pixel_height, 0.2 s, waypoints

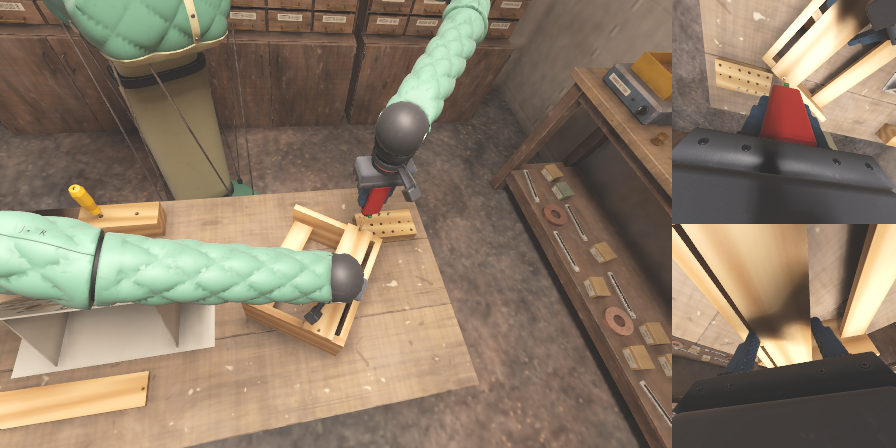R 101 722 276, 13 94 32, -93 0 36, 71. L 159 580 420, -1 100 1, -98 0 -21, 42. Base. Camera 868, 11 85 51, 99 -13 0

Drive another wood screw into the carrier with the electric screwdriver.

R337281145500501500519 L370202271498504500490 B500500500
